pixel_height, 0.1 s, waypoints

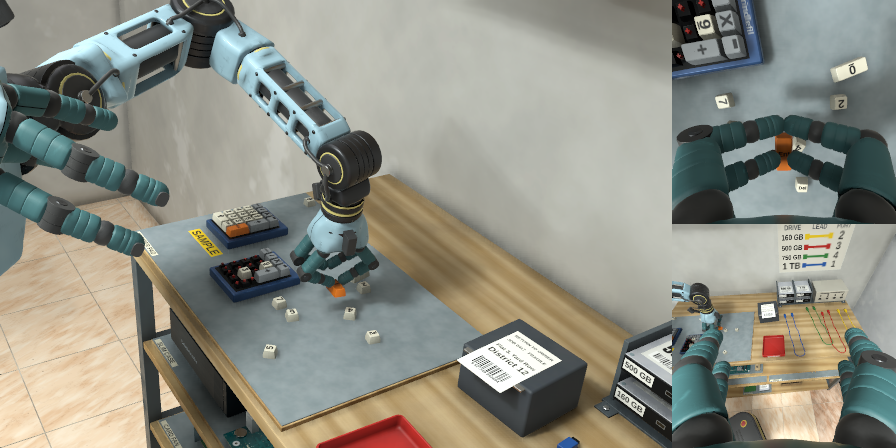R -144 241 504, 78 48 41, 46 1 -89, 112, tips 19 -66 131, 19 66 131, -19 66 131, -19 -66 131. L 24 650 1023, -7 98 18, 93 0 38, 0, tips 19 7 108, 19 -7 108, -19 -11 108, -19 11 109. Base. Camera 705, 2 48 88, 100 -5 0

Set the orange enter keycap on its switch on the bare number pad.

R111174464 L326278055500507500500t500499499i500502499m500502499r500498499 B500500500
